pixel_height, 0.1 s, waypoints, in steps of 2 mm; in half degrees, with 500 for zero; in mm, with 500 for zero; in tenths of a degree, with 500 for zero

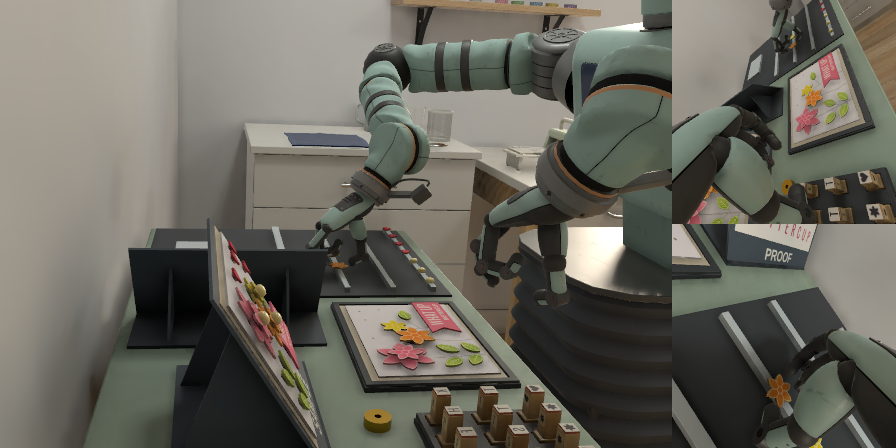R 20 342 1018, 0 100 1, -91 0 -41, 22, tips 14 15 90, 14 63 91, 5 36 62. L 169 218 594, 0 100 0, 61 0 -79, 25, tips 13 -13 91, 13 -65 92, 6 -36 63. Base. Camera 1152, 1 26 97, 100 -5 0

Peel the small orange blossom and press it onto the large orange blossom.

R336267405499500500499t500500500i499500500m500500500 L513297467500500500501t501500500i500500500m500500500 B500501500
